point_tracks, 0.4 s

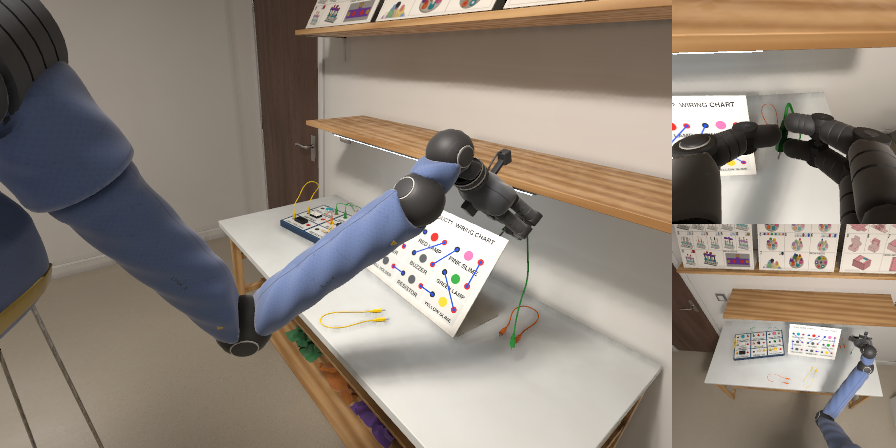R 367 -1 746, 68 44 58, 44 39 -81, 2, tips 0 -14 159, 15 10 160, -15 10 160. Base. Camera 691, 1 -91 -42
0: (485.9, 194.2, 0.676)
1: (506.5, 220.4, 0.755)
2: (515.2, 224.4, 0.738)
3: (0.000, -0.014, 0.159)
4: (0.015, 0.010, 0.160)
5: (-0.015, 0.010, 0.160)
base: (0.000, 0.000, 0.000)

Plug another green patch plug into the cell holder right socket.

0: (483.8, 192.9, 0.680)
1: (504.9, 219.3, 0.758)
2: (512.8, 222.9, 0.742)
3: (0.000, -0.009, 0.156)
4: (0.015, 0.006, 0.158)
5: (-0.015, 0.005, 0.158)
base: (0.000, 0.000, -0.001)
